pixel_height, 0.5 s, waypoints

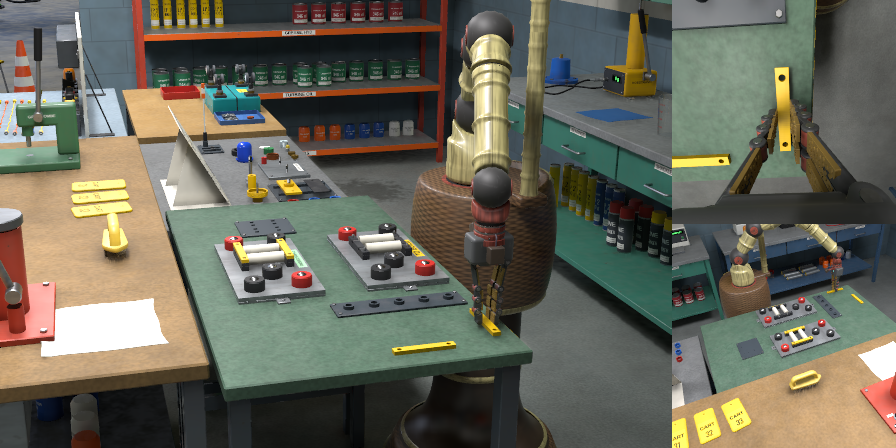R 314 812 1896, 0 100 1, 97 0 25, 17. Base. Camera 832, 0 31 95, 100 0 0

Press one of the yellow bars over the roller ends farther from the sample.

R474276082500500500492 B500500500
